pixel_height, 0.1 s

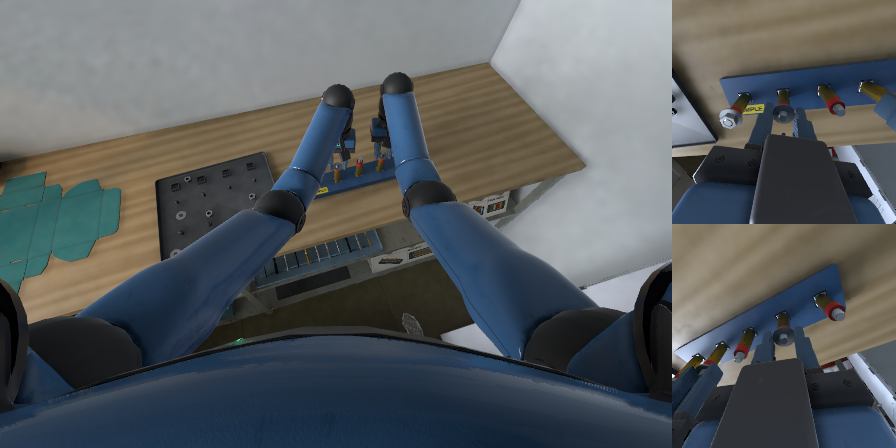R 149 654 602, 0 100 0, 100 0 2, 31. L 6 654 559, 0 100 0, 100 0 1, 31. Base. Camera 756, 0 88 47, 100 0 0

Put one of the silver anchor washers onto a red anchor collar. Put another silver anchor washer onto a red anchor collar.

R382153102500500500514 L337163100500500500514 B500500500
